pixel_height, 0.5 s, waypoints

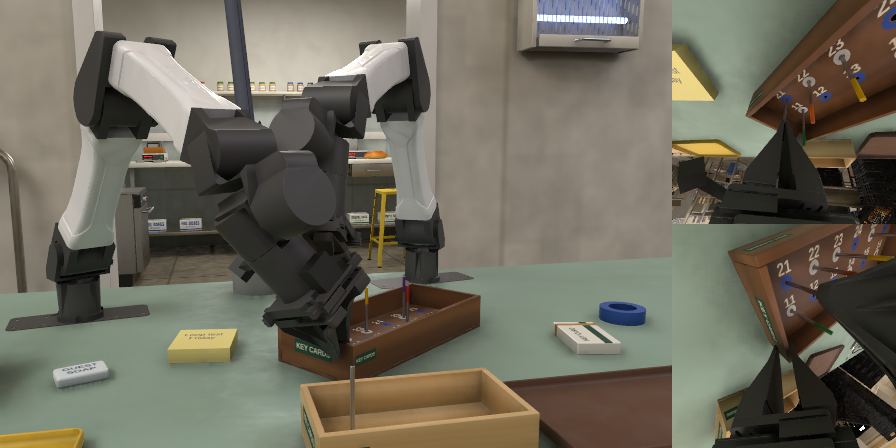R -3 219 624, 61 77 17, 55 -57 61, 15. L -18 195 698, -8 91 -40, 98 -1 -21, 3. Camera 262, 0 14 99, 100 1 0

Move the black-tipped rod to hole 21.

R334344042500500498499 L323310059499499500523
